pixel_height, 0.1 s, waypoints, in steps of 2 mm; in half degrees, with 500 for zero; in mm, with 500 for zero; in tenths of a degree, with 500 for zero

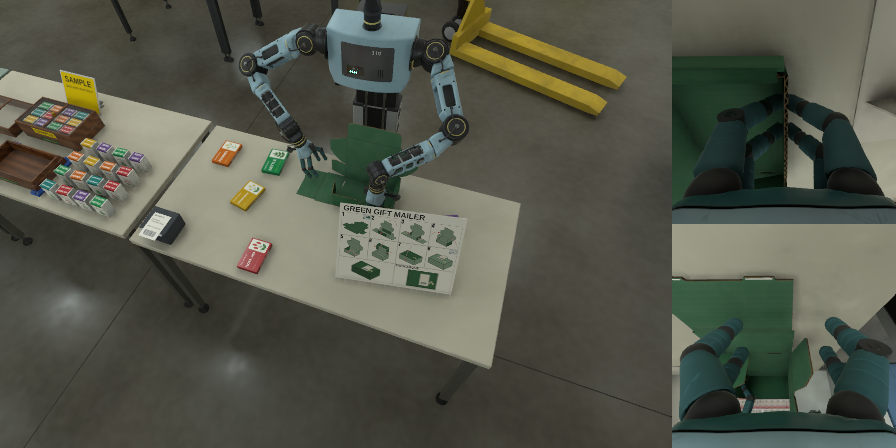R -139 1346 1209, 43 89 -16, 35 0 94, 85, tips 19 -51 131, 19 50 131, -19 50 131, -19 -50 131. L 98 1342 967, 0 100 0, -36 0 -93, 0, tips 18 6 130, 19 -6 130, -19 -6 130, -19 7 130. Base. Camera 2190, -4 83 56, 100 4 0

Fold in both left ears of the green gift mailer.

R322165422501500501500t500501500i500499501m500500500r500500499 L375210420500500500501t500479487i500533476m500532476r500467476 B500500500
